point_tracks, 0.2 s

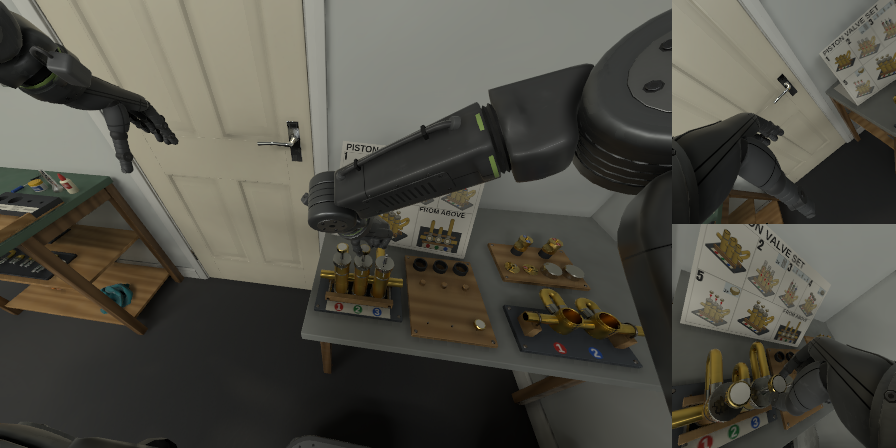R 63 52 503, 0 73 69, 79 -42 44, 11, tips 11 23 104, 13 54 105, 6 38 52, -9 35 47, -18 35 43. L -301 -118 385, 0 73 68, -15 67 -72, 81, tips 13 10 103, 18 -89 104, 3 -90 105, -11 -90 102, -24 -88 86. Base. Camera 562, 0 -73 -68
0: (370.7, 202.9, 0.421)
1: (359.3, 250.5, 0.497)
2: (369.9, 243.9, 0.510)
3: (0.011, 0.023, 0.104)
4: (0.013, 0.054, 0.105)
5: (0.006, 0.038, 0.052)
6: (-0.009, 0.035, 0.047)
7: (-0.018, 0.035, 0.043)
10: (100.0, 62.3, 0.303)
11: (125.2, 165.8, 0.348)
12: (170.2, 137.7, 0.421)
13: (0.013, 0.010, 0.103)
14: (0.018, -0.089, 0.104)
15: (0.003, -0.090, 0.105)
16: (-0.011, -0.090, 0.102)
17: (-0.024, -0.088, 0.086)
base: (0.000, 0.000, 0.000)

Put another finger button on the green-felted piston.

0: (370.7, 203.0, 0.421)
1: (361.4, 249.5, 0.499)
2: (368.4, 245.2, 0.508)
3: (0.014, 0.033, 0.102)
4: (0.014, 0.046, 0.102)
10: (100.0, 62.2, 0.302)
11: (125.5, 165.8, 0.348)
12: (170.4, 137.6, 0.421)
